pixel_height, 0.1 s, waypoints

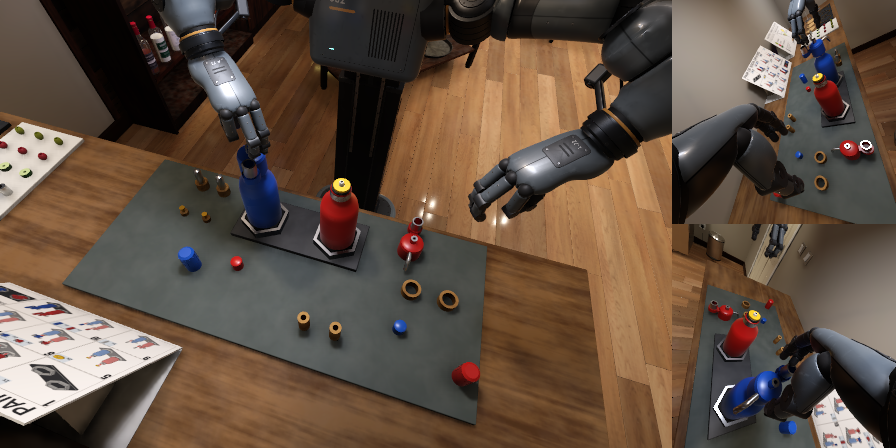R -142 415 462, -1 100 -1, 57 0 -82, 67, tips 16 5 124, 27 88 125, 6 88 125, -13 40 67. L 270 395 308, 0 100 0, 97 0 24, 68, tips 16 -4 123, 27 -89 124, 6 -89 125, -13 -41 66. Base. Camera 704, 3 83 55, 100 -4 0

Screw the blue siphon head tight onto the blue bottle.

R246134290500412499501t500500500i500501500m500500500r500500500 L503202309500501500501t500500500i500500500m500500500r500500500 B500500500
